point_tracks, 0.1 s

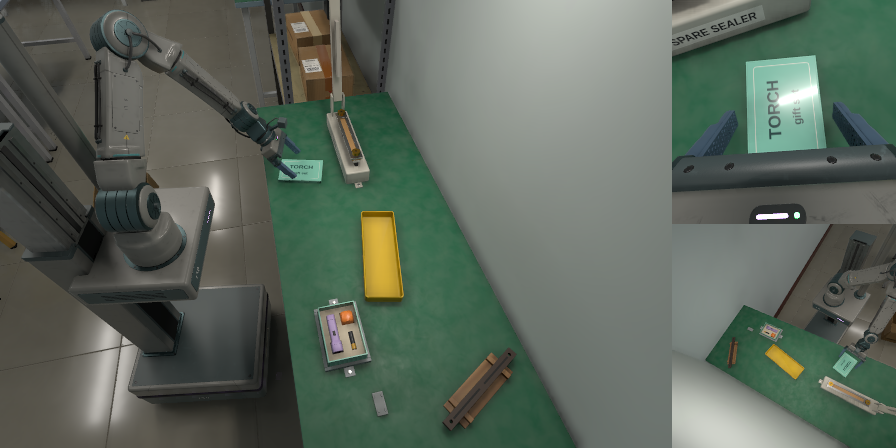R -140 -208 1217, 61 50 62, -4 79 -61, 110. Base. Camera 888, 0 -61 -79
0: (267.6, 138.3, 1.143)
1: (295.4, 148.4, 1.256)
2: (291.2, 175.1, 1.177)
base: (0.000, 0.000, 0.000)

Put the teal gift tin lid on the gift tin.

0: (273.1, 141.7, 1.154)
1: (300.2, 151.4, 1.268)
2: (296.4, 178.0, 1.189)
